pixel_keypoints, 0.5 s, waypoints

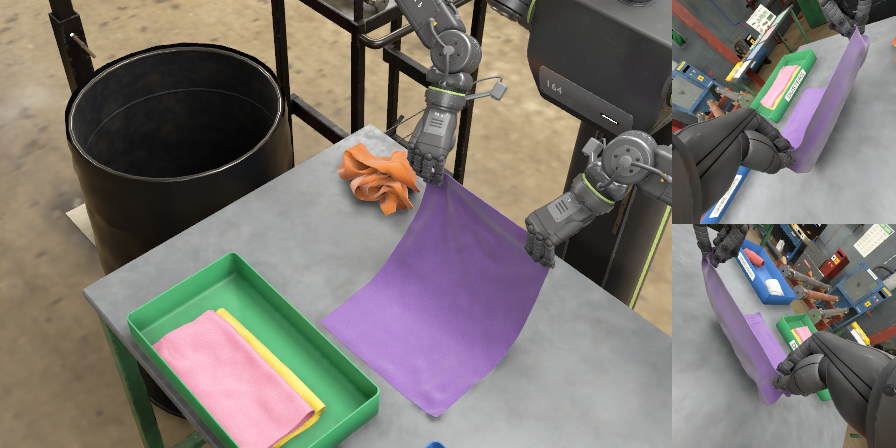R 165 -77 1390, 1 69 72, -39 67 -63, 0, tips 11 34 105, 18 44 106, 3 41 107, -11 38 103, -23 40 92. L 308 41 1277, 2 69 72, 97 -20 17, 0, tips 12 -33 105, 17 -43 106, 4 -40 106, -10 -38 102, -23 -40 92. Base. Camera 1975, -1 -69 -72

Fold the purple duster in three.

R619383537620437544617452548t503520492i499487495m501492495r500500500l500501500 L712479552723547549712554552t502482493i499511496m500506497r500500500l500499500
